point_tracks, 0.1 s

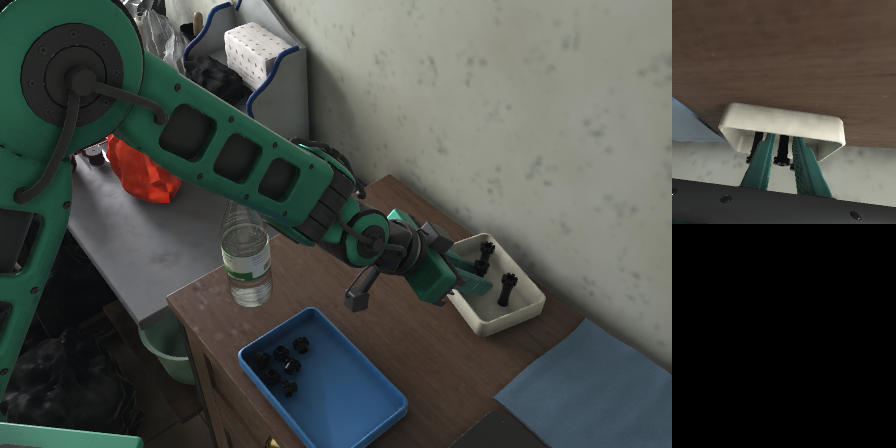R 201 79 908, 67 26 69, -42 -64 65, 25. Camera 720, 0 -72 -70
0: (426.4, 259.0, 0.825)
1: (482.8, 288.3, 0.893)
2: (465.4, 266.7, 0.922)

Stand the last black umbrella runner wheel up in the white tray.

0: (421.1, 257.2, 0.818)
1: (478.4, 286.8, 0.886)
2: (461.1, 265.2, 0.915)
